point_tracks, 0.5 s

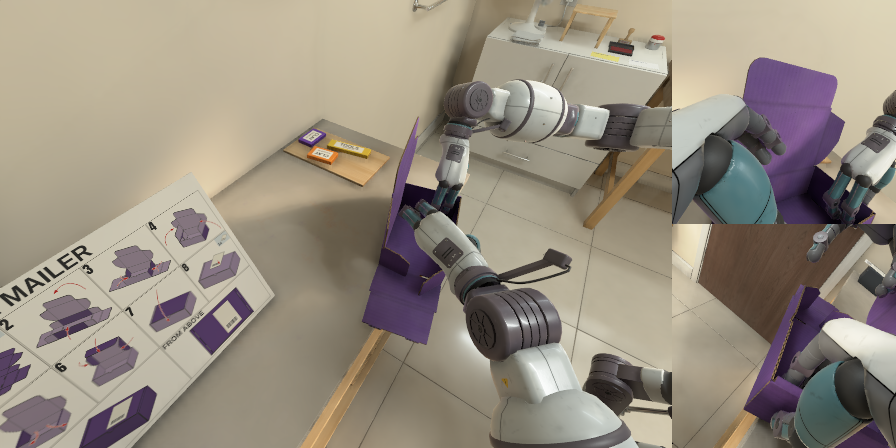R 279 -54 841, -2 67 74, -39 68 -63, 6, tips 22 49 151, 30 74 154, 5 75 154. L 211 8 632, 29 -14 95, 77 63 -15, 96, tips 21 1 153, 30 -116 155, 6 -115 155. Base. Camera 1416, 2 -68 -74
0: (455.3, 165.3, 0.752)
1: (442.7, 199.2, 0.849)
2: (440.9, 205.5, 0.833)
3: (0.022, 0.049, 0.151)
4: (0.030, 0.074, 0.154)
5: (0.005, 0.075, 0.154)
10: (444.3, 237.8, 0.518)
11: (467.0, 245.6, 0.624)
12: (418.7, 208.6, 0.641)
13: (0.021, 0.001, 0.153)
14: (0.030, -0.116, 0.155)
15: (0.006, -0.115, 0.155)
base: (0.000, 0.000, 0.000)

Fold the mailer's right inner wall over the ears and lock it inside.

0: (462.7, 165.7, 0.756)
1: (449.7, 200.3, 0.851)
2: (447.2, 204.7, 0.839)
3: (0.024, 0.070, 0.142)
4: (0.029, 0.056, 0.147)
5: (0.006, 0.066, 0.150)
10: (437.9, 190.9, 0.541)
11: (454.7, 224.5, 0.639)
12: (423.8, 187.3, 0.669)
13: (0.021, -0.009, 0.153)
14: (0.030, -0.106, 0.155)
15: (0.006, -0.106, 0.155)
